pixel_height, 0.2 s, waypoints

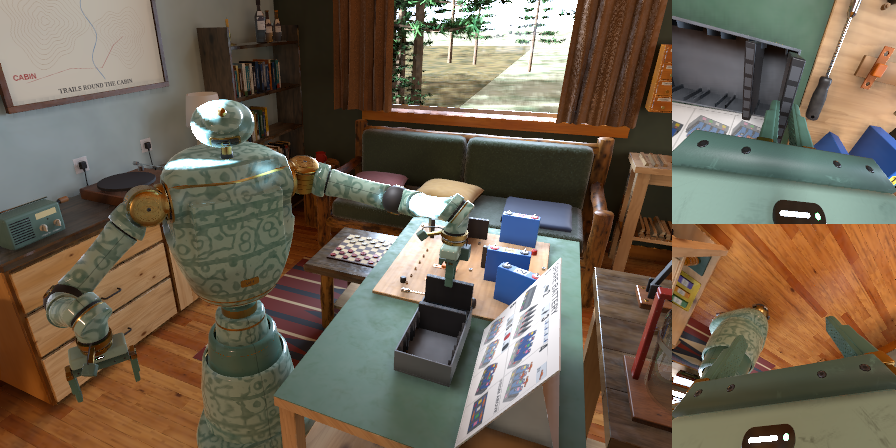R -538 752 787, -5 100 8, -86 0 -51, 110. L 302 662 1069, 0 100 0, 44 0 90, 14. Base. Camera 802, -1 41 91, 100 2 0

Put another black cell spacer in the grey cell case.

R108384050 L448281134500500500486 B500500500
